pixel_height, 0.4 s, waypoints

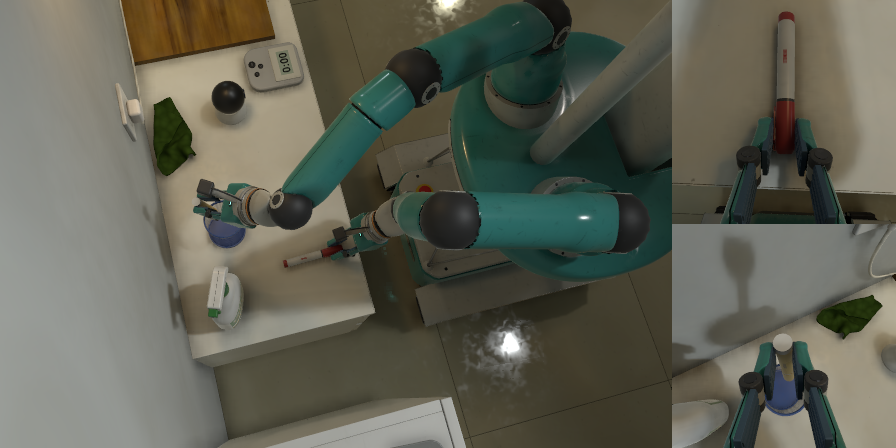R -163 1188 358, -69 69 22, 20 -11 97, 15. L 102 1401 325, -55 82 -15, -27 0 96, 19. Camera 1422, 7 96 26, 100 -7 0

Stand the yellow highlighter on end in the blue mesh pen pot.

R210208187500500500485 L336248021500500500481
